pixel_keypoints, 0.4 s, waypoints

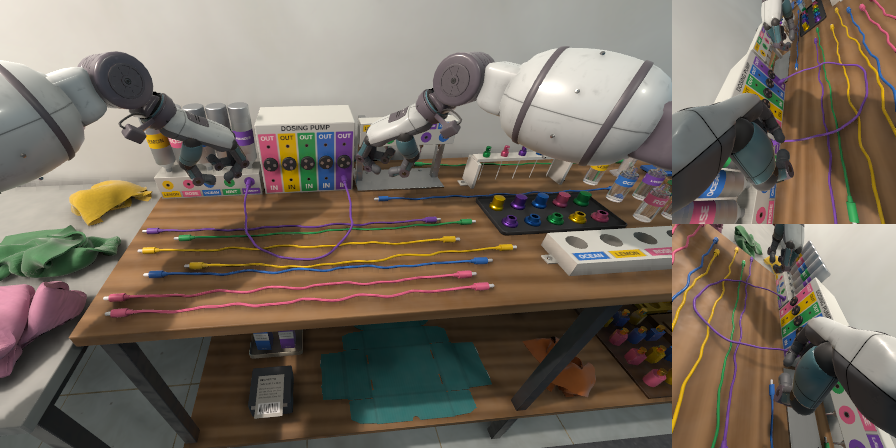R 112 -116 707, 5 65 76, -93 -25 27, 5, tips 24 40 133, 27 76 135, 8 54 93. L -255 -95 679, -9 68 73, -86 31 -40, 4, tips 24 -40 133, 27 -76 135, 9 -54 93. Base. Head -5 38. Camera 1248, 0 -79 -62

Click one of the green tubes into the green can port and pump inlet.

R604353480600432463587424479t500500500i500500500m500500500 L341366456351450444363439461t500500500i500500500m500500500 B500500500 E500500
